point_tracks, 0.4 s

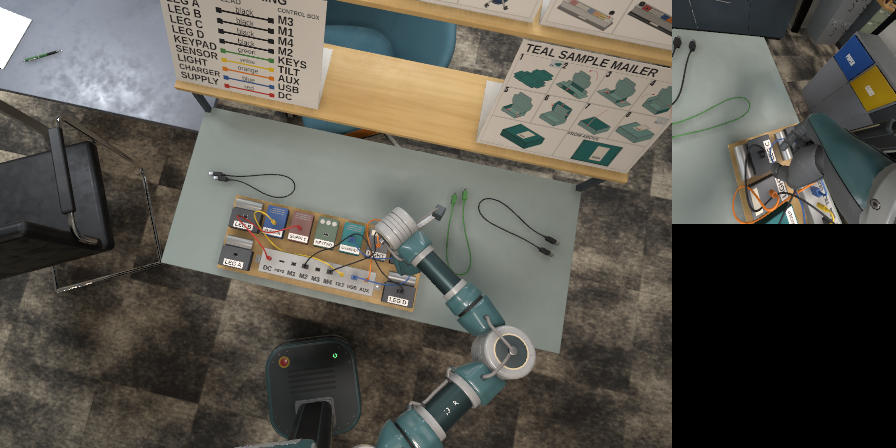R 195 71 1117, 1 -12 99, 49 87 10, 11, tips 15 28 125, 15 65 125, 6 44 75, -10 40 66, -21 38 59. Base. Camera 2155, -1 -16 -99
0: (417.7, 259.1, 0.998)
1: (406.4, 244.8, 1.116)
2: (411.9, 255.1, 1.119)
3: (0.015, 0.028, 0.125)
4: (0.015, 0.065, 0.125)
5: (0.006, 0.044, 0.075)
6: (-0.010, 0.040, 0.066)
7: (-0.021, 0.038, 0.059)
base: (0.000, 0.000, 0.000)

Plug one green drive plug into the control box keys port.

0: (431.3, 243.7, 1.006)
1: (421.8, 230.1, 1.123)
2: (429.0, 239.4, 1.125)
4: (0.015, 0.066, 0.126)
